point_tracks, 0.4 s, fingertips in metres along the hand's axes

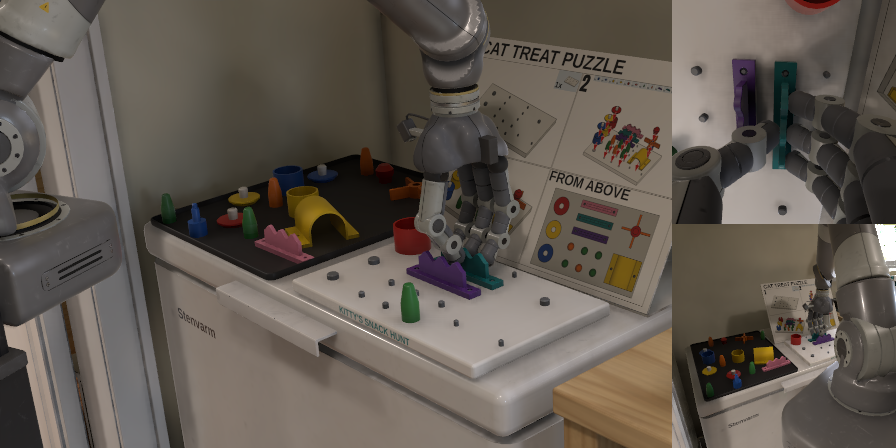R 161 26 1416, 10 93 34, 81 -27 52, 3, tips 0 -15 176, 30 11 179, 0 12 178, -30 12 178. Base. Camera 591, -9 -93 -35
0: (457.1, 153.0, 1.375)
1: (455.7, 246.4, 1.410)
2: (469.4, 241.2, 1.422)
3 thumb: (0.000, -0.015, 0.176)
4 index: (0.030, 0.011, 0.179)
5 middle: (0.000, 0.012, 0.178)
6 ring: (-0.030, 0.012, 0.178)
base: (0.000, 0.000, 0.000)

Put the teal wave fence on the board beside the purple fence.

0: (457.1, 153.8, 1.376)
1: (453.0, 248.1, 1.408)
2: (472.0, 240.9, 1.425)
3 thumb: (0.000, -0.018, 0.177)
4 index: (0.030, 0.017, 0.179)
5 middle: (0.000, 0.017, 0.178)
6 ring: (-0.030, 0.017, 0.178)
